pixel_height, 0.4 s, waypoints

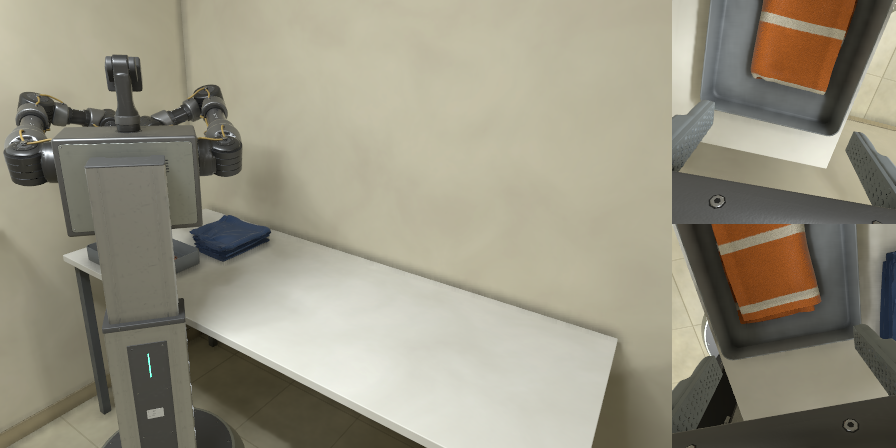R -642 599 1668, -4 100 3, 54 0 84, 110. L -811 599 1777, 4 100 -3, -54 0 -84, 110. Base. Camera 850, 1 36 93, 100 -4 0

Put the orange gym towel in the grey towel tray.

done
